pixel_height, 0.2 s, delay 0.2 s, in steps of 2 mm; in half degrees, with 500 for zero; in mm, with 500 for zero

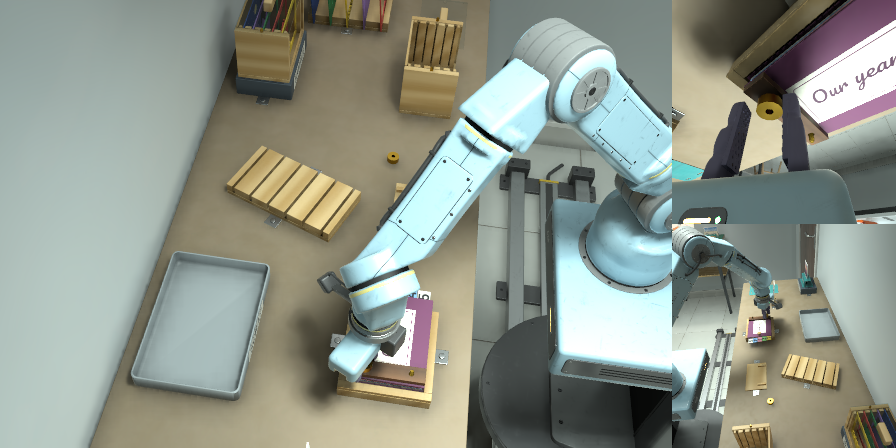R 78 994 547, 0 100 0, 58 0 82, 31. Camera 1859, 2 78 62, 100 -3 0

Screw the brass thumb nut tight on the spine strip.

R369354432500500500469
